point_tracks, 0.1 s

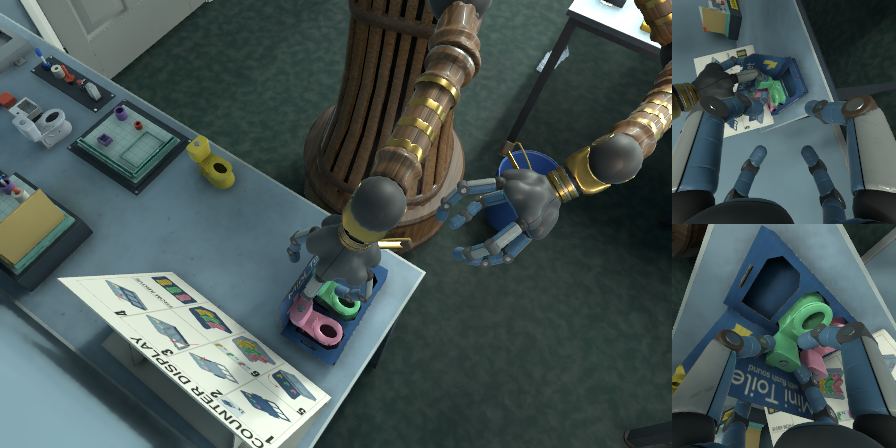R -24 102 977, -30 46 83, -56 62 -55, 44, tips 0 -30 179, 39 0 171, 0 34 179, -67 0 186. L 228 23 942, -80 46 38, 13 -49 86, 86, tips 0 53 179, 53 0 179, 0 -53 179, -53 0 179. Camera 1007, 2 -47 -88
0: (342.1, 250.2, 0.877)
1: (332.0, 265.4, 0.995)
2: (312.7, 288.0, 0.960)
3: (0.000, -0.030, 0.179)
4: (0.039, 0.000, 0.171)
5: (0.000, 0.034, 0.179)
6: (-0.067, 0.000, 0.186)
10: (519.9, 204.5, 0.897)
11: (456.6, 221.3, 0.988)
12: (461.2, 250.7, 0.897)
13: (0.000, 0.053, 0.179)
14: (0.053, 0.000, 0.179)
15: (0.000, -0.053, 0.179)
16: (-0.053, 0.000, 0.179)

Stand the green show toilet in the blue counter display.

0: (343.6, 251.7, 0.887)
1: (331.6, 268.7, 1.001)
2: (316.2, 285.2, 0.974)
3: (0.000, -0.014, 0.171)
4: (0.038, 0.000, 0.172)
5: (0.000, 0.010, 0.168)
6: (-0.068, 0.000, 0.186)
10: (520.0, 204.5, 0.897)
11: (456.6, 221.3, 0.988)
12: (461.2, 250.6, 0.897)
13: (0.000, 0.053, 0.178)
